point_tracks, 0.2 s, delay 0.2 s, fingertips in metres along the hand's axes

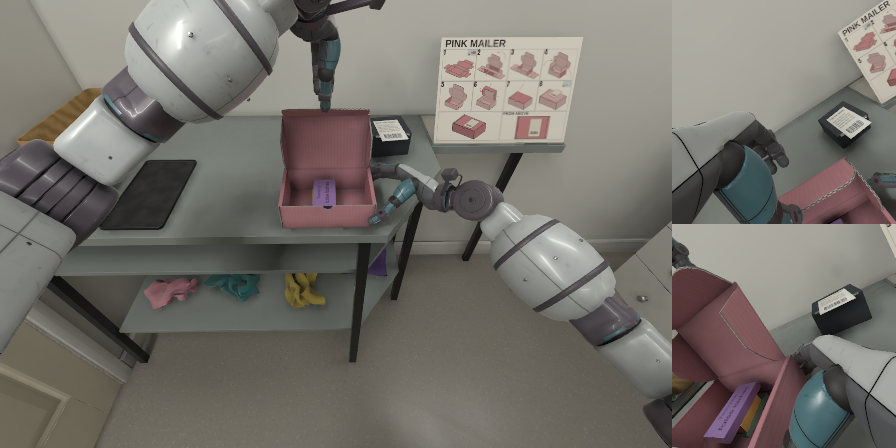R 79 -69 755, -89 33 30, -4 -73 68, 119, tips 21 -26 145, 30 139 147, 7 135 153. L -22 -269 627, 0 67 74, 2 74 -67, 54, tips 22 -21 153, 30 -95 155, 6 -95 154. Base. Head 0 46. Camera 526, 0 -70 -72
0: (413.9, 176.5, 0.719)
1: (370.1, 214.9, 0.708)
2: (363.9, 177.3, 0.803)
3 thumb: (0.021, -0.026, 0.145)
4 index: (0.030, 0.139, 0.147)
5 middle: (0.007, 0.135, 0.153)
10: (322.6, 24.8, 0.538)
11: (324.2, 100.6, 0.603)
12: (324.2, 84.3, 0.652)
13 thumb: (0.022, -0.021, 0.153)
14 index: (0.030, -0.095, 0.155)
15 middle: (0.006, -0.095, 0.154)
base: (0.000, 0.000, 0.000)
head: (-0.001, 0.799)

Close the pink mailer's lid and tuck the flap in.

0: (413.9, 176.4, 0.719)
1: (370.2, 214.9, 0.708)
2: (363.9, 177.3, 0.803)
3 thumb: (0.019, -0.016, 0.148)
4 index: (0.030, 0.125, 0.152)
5 middle: (0.006, 0.122, 0.155)
10: (322.7, 31.0, 0.547)
11: (324.3, 105.1, 0.611)
12: (324.3, 88.7, 0.661)
head: (0.001, 0.797)
